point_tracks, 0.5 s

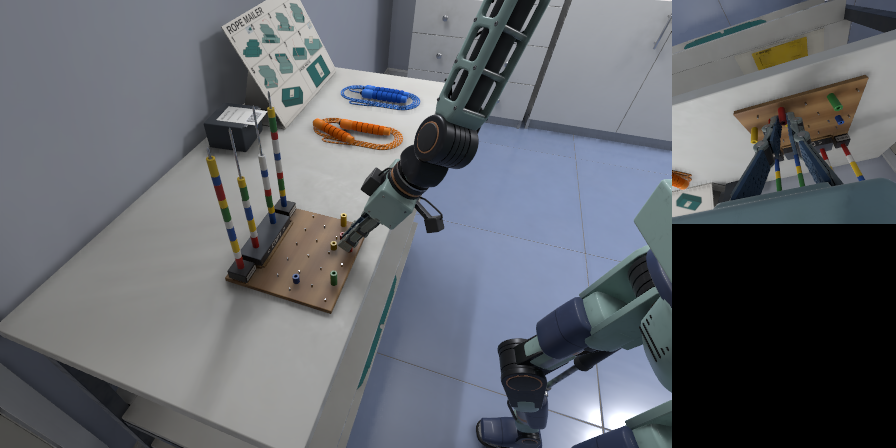R 27 28 762, -46 51 73, -35 65 -67, 12. Camera 1379, -1 -72 -70
0: (383.0, 203.4, 0.675)
1: (351.9, 231.7, 0.773)
2: (346.4, 243.0, 0.751)

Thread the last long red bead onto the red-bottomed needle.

0: (377.0, 164.5, 0.616)
1: (343.8, 200.9, 0.713)
2: (338.1, 211.2, 0.693)
